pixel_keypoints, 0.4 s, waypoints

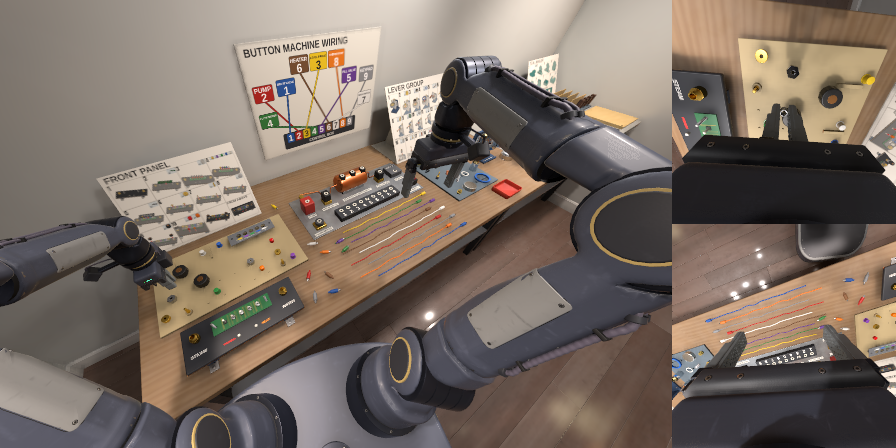R 222 -90 541, 0 66 75, -95 23 -20, 110. L -474 167 640, -1 66 76, -53 -64 55, 11. Base. Camera 705, 0 -66 -75

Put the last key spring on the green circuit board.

R608373500613435500566451500 L353598411374623420376633427 B500500500
